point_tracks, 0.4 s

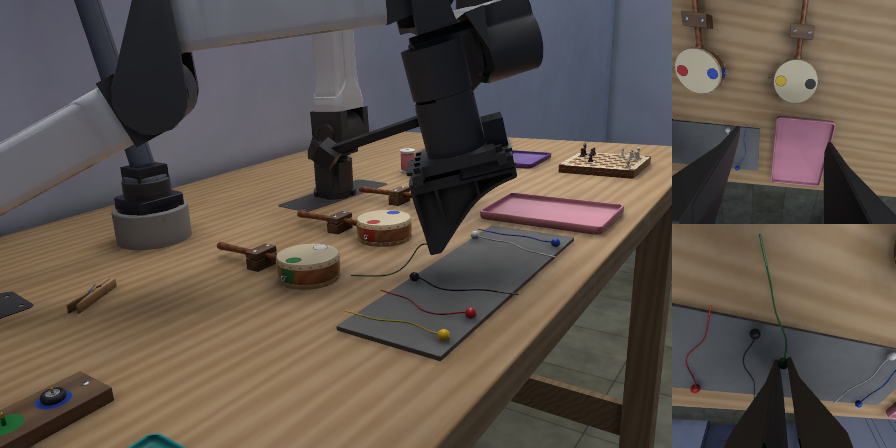R 102 18 644, 29 91 30, 16 -35 92, 8. L 151 -178 833, 4 96 28, 69 -23 69, 75. Camera 256, -6 -95 -30
0: (403.4, 130.3, 0.608)
1: (432.8, 245.9, 0.631)
2: (433.2, 235.5, 0.657)
10: (448.1, -4.2, 0.799)
11: (466.3, 87.8, 0.866)
12: (426.4, 93.9, 0.800)

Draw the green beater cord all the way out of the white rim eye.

0: (398.1, 131.3, 0.602)
1: (421.2, 248.6, 0.628)
2: (423.2, 239.4, 0.650)
10: (448.0, -4.2, 0.799)
11: (466.3, 87.7, 0.865)
12: (426.4, 93.9, 0.800)
